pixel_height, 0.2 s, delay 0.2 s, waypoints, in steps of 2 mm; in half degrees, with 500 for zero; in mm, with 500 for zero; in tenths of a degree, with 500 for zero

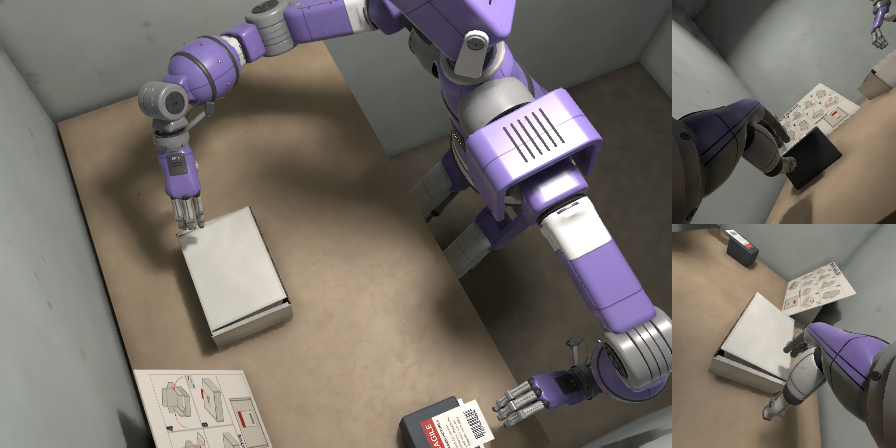R -289 1138 616, -5 100 -2, 22 -1 -97, 90, tips 15 -6 125, 21 99 126, 4 99 125, -13 100 121. L 311 1212 216, -74 56 -38, 56 82 10, 24, tips 15 -27 124, 21 -67 125, 4 -66 126, -12 -67 121. Base. Camera 2092, 0 90 44, 100 0 0

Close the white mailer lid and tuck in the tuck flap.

R227225472500500500470t500515500i500485500m500482500r500481500 L493414439500500500501t500499500m500499500r500501500 B500500500
